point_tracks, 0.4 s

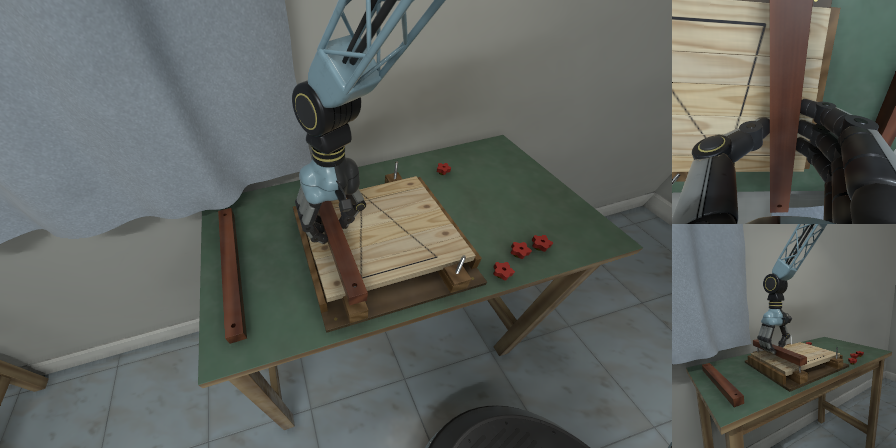R -11 -1 678, 1 68 74, -96 21 -17, 31, tips 0 -28 175, 30 26 178, 0 26 177, -30 26 178. Base. Camera 1385, -5 -67 -74
0: (328.6, 180.7, 0.590)
1: (341.1, 220.1, 0.683)
2: (319.3, 224.8, 0.674)
3: (0.000, -0.028, 0.175)
4: (0.030, 0.026, 0.178)
5: (0.000, 0.026, 0.177)
6: (-0.030, 0.026, 0.178)
base: (0.000, 0.000, 0.000)

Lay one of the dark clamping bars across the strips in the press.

0: (329.3, 189.4, 0.607)
1: (338.2, 227.4, 0.698)
2: (323.2, 230.6, 0.692)
3: (0.000, -0.010, 0.169)
4: (0.030, 0.016, 0.174)
5: (0.000, 0.018, 0.175)
6: (-0.030, 0.016, 0.174)
